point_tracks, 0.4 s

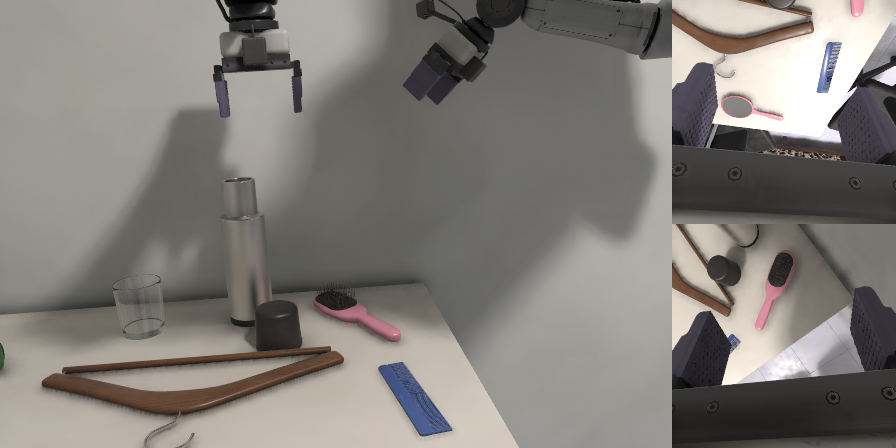R 150 -224 971, -61 69 39, 43 -13 89, 94. L -109 -171 846, 6 97 24, 100 -8 6, 94. Camera 408, -6 -97 -24
0: (475.1, 30.6, 0.924)
1: (414.1, 86.5, 0.920)
2: (434.0, 91.9, 1.022)
10: (252.3, 18.6, 0.817)
11: (299.3, 102.8, 0.849)
12: (220.8, 108.0, 0.842)

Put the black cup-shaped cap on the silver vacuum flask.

0: (475.3, 60.1, 0.935)
1: (414.9, 115.5, 0.931)
2: (434.6, 118.0, 1.033)
10: (255.3, 51.7, 0.828)
11: (301.6, 133.5, 0.860)
12: (224.2, 138.9, 0.853)
